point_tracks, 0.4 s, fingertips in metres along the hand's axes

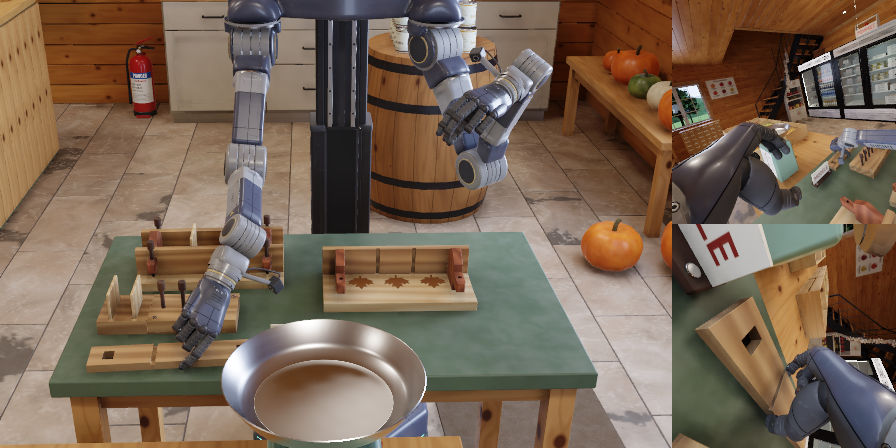R -275 235 1542, -59 75 30, 9 43 -90, 35, tips 15 12 124, 16 81 125, 6 44 65, -10 40 58, -21 41 53. L 217 -170 1624, -62 78 12, 32 11 94, 47, tips 15 -16 124, 24 -78 125, 7 -78 125, -10 -40 66, -21 -39 59. Base. Camera 895, 0 -90 -43
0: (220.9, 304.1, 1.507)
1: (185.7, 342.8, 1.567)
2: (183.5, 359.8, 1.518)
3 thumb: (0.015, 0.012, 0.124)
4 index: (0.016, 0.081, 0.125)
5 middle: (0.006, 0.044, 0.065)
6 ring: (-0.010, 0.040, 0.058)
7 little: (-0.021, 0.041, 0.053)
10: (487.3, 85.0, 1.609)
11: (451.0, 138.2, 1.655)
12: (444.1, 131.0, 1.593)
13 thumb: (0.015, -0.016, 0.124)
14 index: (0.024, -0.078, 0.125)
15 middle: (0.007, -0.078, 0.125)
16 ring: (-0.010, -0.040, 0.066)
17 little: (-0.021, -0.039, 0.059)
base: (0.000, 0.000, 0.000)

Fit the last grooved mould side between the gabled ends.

0: (220.8, 300.9, 1.504)
1: (185.4, 341.8, 1.558)
2: (183.8, 354.3, 1.522)
3 thumb: (0.018, 0.045, 0.117)
4 index: (0.019, 0.048, 0.117)
5 middle: (0.006, 0.045, 0.062)
6 ring: (-0.010, 0.042, 0.056)
7 little: (-0.021, 0.041, 0.051)
10: (487.3, 85.1, 1.609)
11: (450.9, 138.3, 1.655)
12: (444.0, 131.1, 1.592)
15 middle: (0.006, -0.078, 0.125)
16 ring: (-0.010, -0.040, 0.067)
